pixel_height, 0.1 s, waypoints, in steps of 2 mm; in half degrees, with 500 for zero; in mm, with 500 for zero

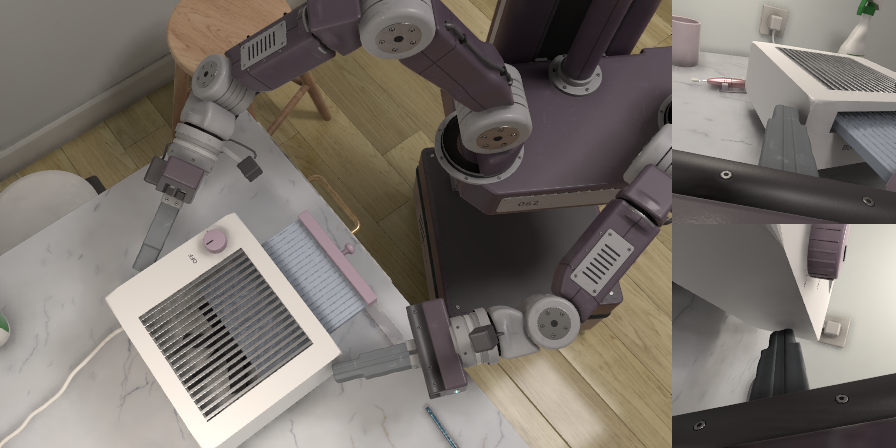R -257 882 338, -40 33 -85, 18 -89 -43, 0. L 7 887 194, -97 15 -21, -22 -1 98, 0. Camera 1733, 0 91 41, 100 0 0

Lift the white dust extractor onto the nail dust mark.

R149264433498495500500 L332358431498503501500
